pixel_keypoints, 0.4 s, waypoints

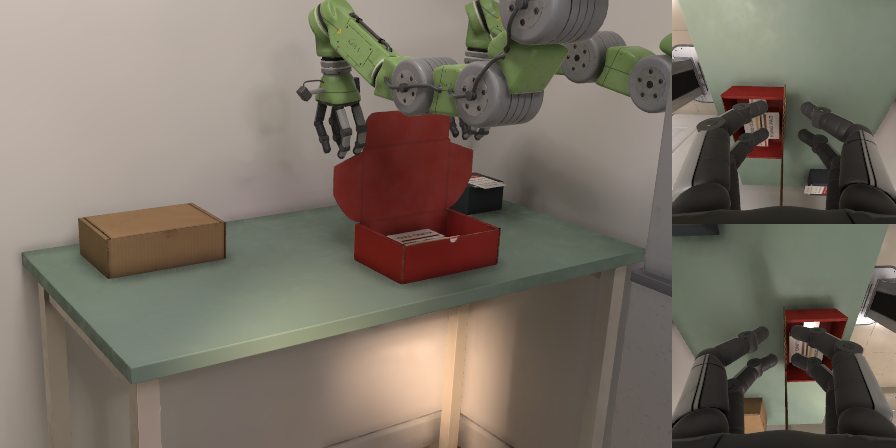R 288 -200 1988, -11 97 23, 55 25 -80, 23, tips 18 -24 145, 18 15 144, -18 16 144, -18 -16 144. L 11 -154 1813, 7 94 33, -54 -25 80, 36, tips 18 26 146, 18 -26 147, -18 -26 147, -18 26 147. Base. Camera 634, 3 -95 -30

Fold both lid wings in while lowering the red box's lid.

R637283501621361503637368498t500498501i500510502m500510502r500490502 L501298500498383499511389502t500500500i500500500m500500500r500500500 B500500500
